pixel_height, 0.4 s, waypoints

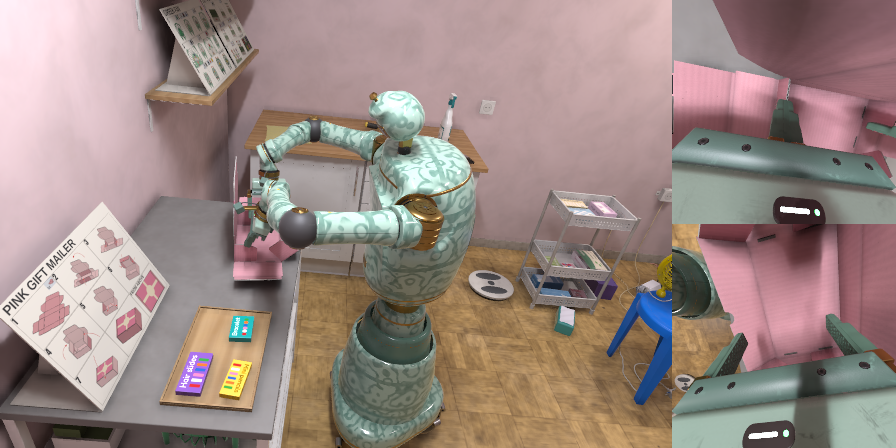R -153 781 1328, 3 98 -21, -99 0 -17, 110. L -195 798 1175, -40 91 11, -10 -17 98, 0. Base. Camera 877, 5 51 86, 100 -10 0

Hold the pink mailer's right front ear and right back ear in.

R272205094518501503500 L247243075499500500500 B500500500
